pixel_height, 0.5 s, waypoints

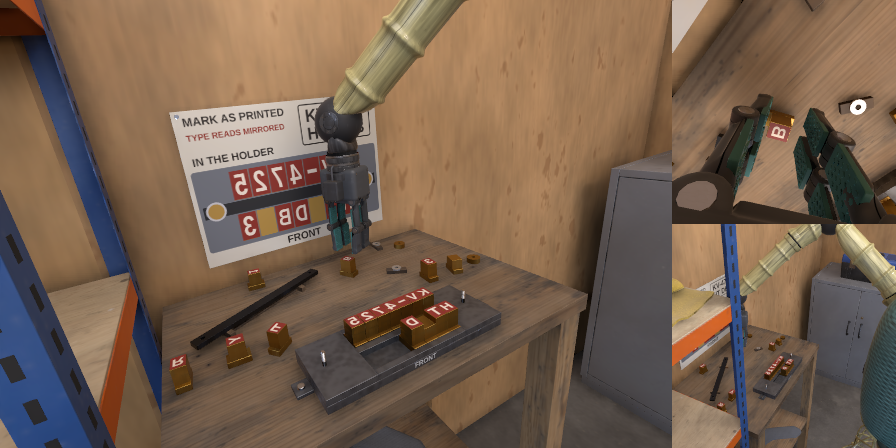R 2 245 622, -1 100 -1, 81 0 -58, 34. Base. Camera 316, -4 32 95, 99 11 0

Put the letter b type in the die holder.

R351252042500500500500 B500500500
